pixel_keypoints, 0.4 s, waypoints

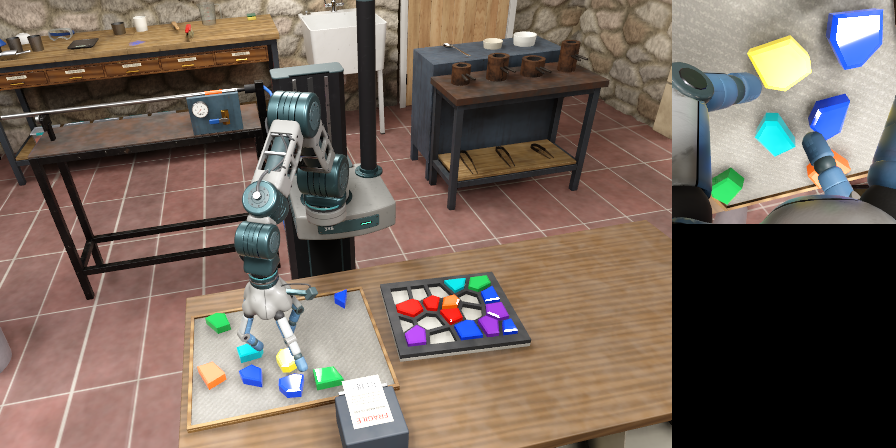R -137 248 1157, 6 83 55, -82 35 -45, 56, tips 0 -37 158, 124 0 138, 0 37 157, -124 0 138. Base. Camera 1729, -5 -83 -55

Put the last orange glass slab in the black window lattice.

R367634486390683487362707485t500500500i500500500m500500500r500500501 B500500500
